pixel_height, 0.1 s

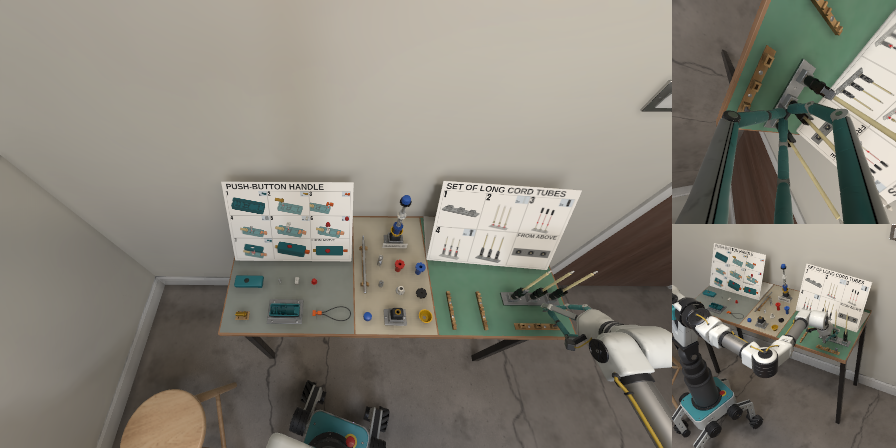R 639 921 274, 1 86 51, 1 -51 86, 6, tips 0 -3 198, 12 6 199, -10 4 199. Base. Camera 1012, -1 84 54, 100 1 0

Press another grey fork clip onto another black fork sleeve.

R553295127491501501494t500505498i489496496m511496496 B500500500
